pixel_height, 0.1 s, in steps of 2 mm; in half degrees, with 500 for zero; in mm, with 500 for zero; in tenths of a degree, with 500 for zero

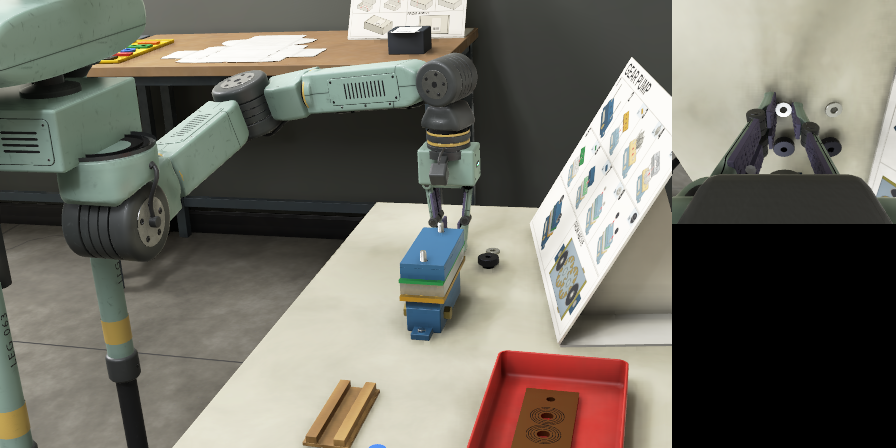R 140 528 1376, 0 100 0, 95 0 -31, 19. Base. Camera 1406, -2 34 94, 100 7 0

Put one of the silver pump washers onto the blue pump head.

R451234443500500500490 B500500500
